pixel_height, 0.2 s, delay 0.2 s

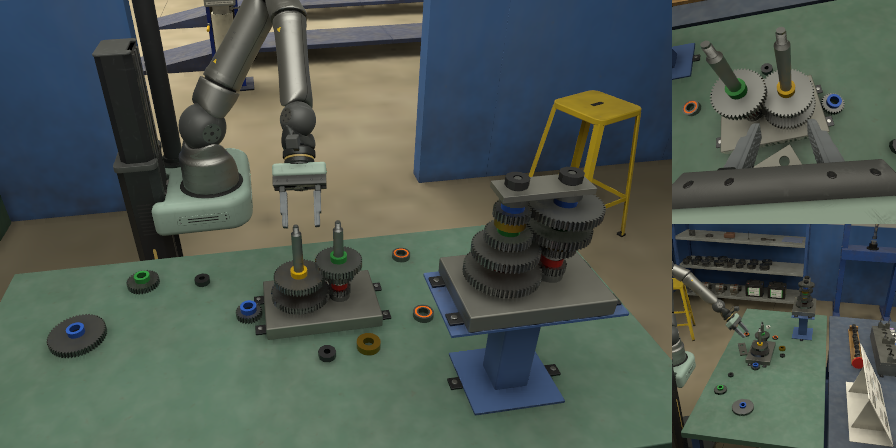R -86 639 983, 3 71 -71, -100 0 -4, 55. Base. Camera 797, -1 55 84, 100 2 0

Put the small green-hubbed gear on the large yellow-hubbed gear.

R267218157500535501500 B500500500
